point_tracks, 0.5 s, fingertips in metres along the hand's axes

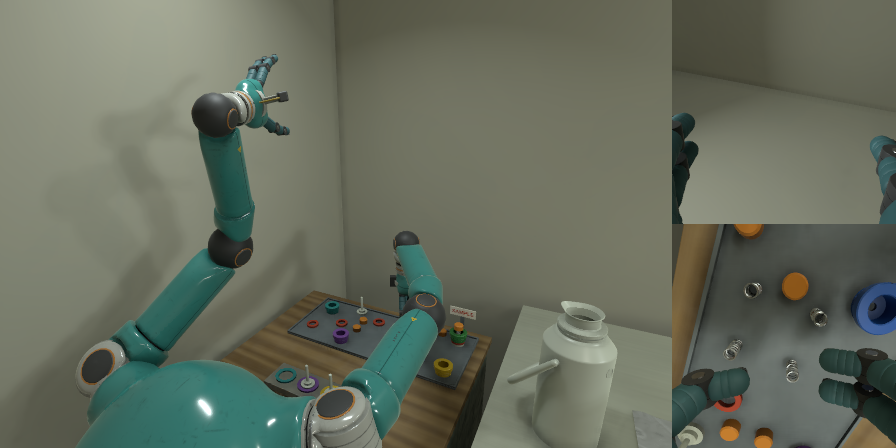R 208 275 1233, 5 94 33, -11 34 -94, 46, tips 0 -32 129, 12 31 131, -12 31 130. L -127 -272 880, 31 -40 86, 19 91 36, 126, tips 0 75 145, 12 -74 147, -12 -74 147. Base. Camera 756, -5 -94 -33
0: (405.0, 279.0, 1.193)
1: (404.2, 309.2, 1.264)
2: (405.1, 321.2, 1.202)
3 thumb: (0.000, -0.032, 0.129)
4 index: (0.012, 0.031, 0.131)
5 middle: (-0.012, 0.031, 0.130)
10: (248.0, 104.1, 0.777)
11: (283.4, 129.7, 0.906)
12: (267.0, 59.4, 0.854)
13 thumb: (0.000, 0.075, 0.145)
14 index: (0.012, -0.074, 0.147)
15 middle: (-0.012, -0.074, 0.147)
base: (0.000, 0.000, 0.000)

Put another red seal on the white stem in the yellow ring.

0: (405.5, 279.4, 1.194)
1: (404.6, 309.5, 1.265)
2: (405.6, 321.5, 1.203)
3 thumb: (0.000, -0.032, 0.130)
5 middle: (-0.012, 0.032, 0.131)
10: (249.4, 104.2, 0.778)
11: (284.5, 129.9, 0.907)
12: (268.4, 59.7, 0.855)
base: (0.027, -0.044, 0.190)
